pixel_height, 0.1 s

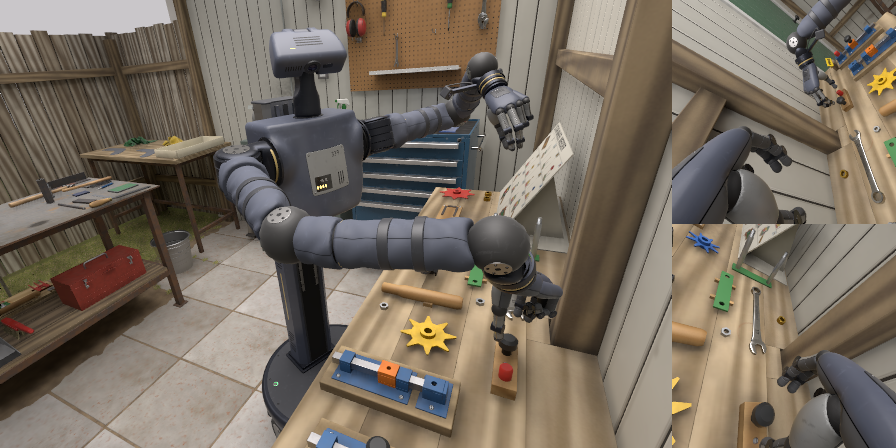R 261 417 452, 1 100 0, 81 0 58, 59, tips 15 10 125, 24 83 125, 6 84 126, -10 40 66, -21 39 59. L 391 206 808, 28 92 -26, 15 23 96, 47, tips 15 -16 124, 24 -78 126, 7 -78 125, -10 -40 66, -21 -39 59. Base. Camera 508, -3 42 90, 100 8 0

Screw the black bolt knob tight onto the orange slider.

R510322090500500500497t500503500i500498500m500497500r500500500l500500499 L510143302500500500501t500500500i500500500r500500499l500500500 B500500500
